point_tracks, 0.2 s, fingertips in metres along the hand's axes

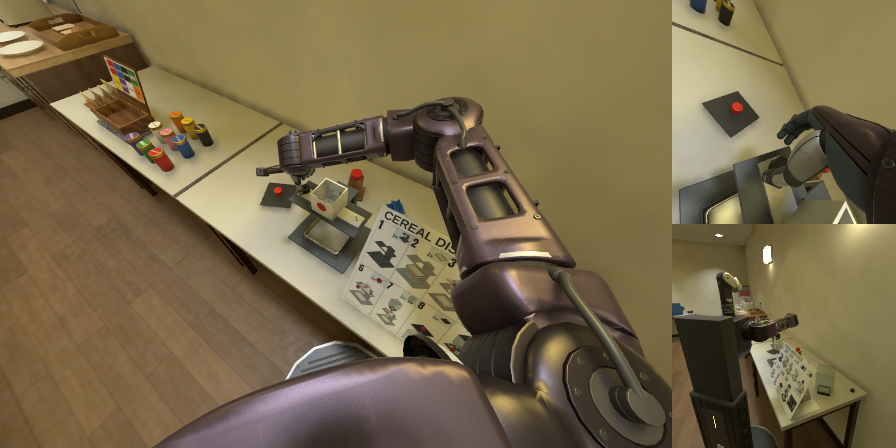R -101 -115 636, 0 56 83, -9 -82 56, 43, tips 13 9 105, 20 64 105, 6 64 105, -8 34 56, -18 32 50. Base. Camera 644, 0 -56 -83
0: (293.0, 146.8, 0.537)
1: (299.5, 190.8, 0.618)
2: (299.5, 174.7, 0.654)
3 thumb: (0.013, 0.009, 0.105)
4 index: (0.020, 0.064, 0.105)
5 middle: (0.006, 0.064, 0.105)
6 ring: (-0.008, 0.034, 0.056)
7 little: (-0.018, 0.032, 0.050)
base: (0.000, 0.000, 0.000)

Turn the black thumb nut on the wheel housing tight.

0: (293.1, 143.2, 0.545)
1: (299.4, 186.6, 0.627)
2: (299.5, 171.8, 0.660)
3 thumb: (0.016, 0.013, 0.105)
4 index: (0.020, 0.065, 0.105)
5 middle: (0.006, 0.065, 0.105)
6 ring: (-0.008, 0.034, 0.055)
7 little: (-0.017, 0.032, 0.050)
